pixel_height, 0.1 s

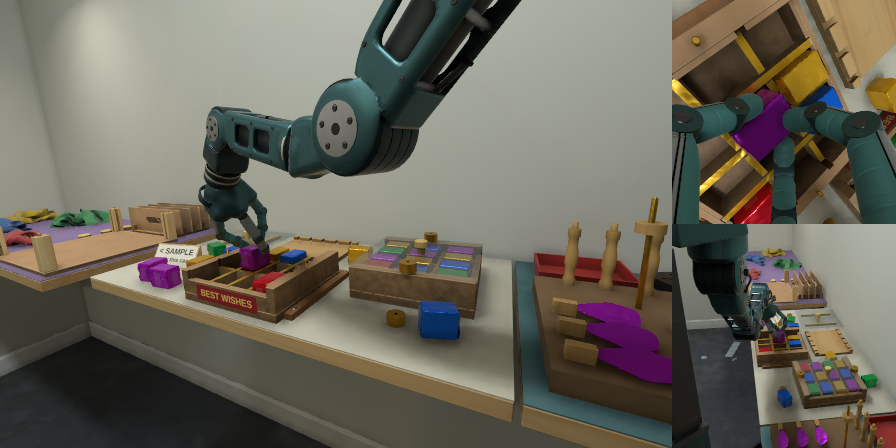R -171 165 628, 26 85 46, 96 -26 -6, 25, tips 0 -28 152, 7 4 146, -23 13 152. Base. Camera 261, -1 21 98, 100 4 0

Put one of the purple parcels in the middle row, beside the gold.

R256245087500500500485t500511496i500500500m513492495 B500500500
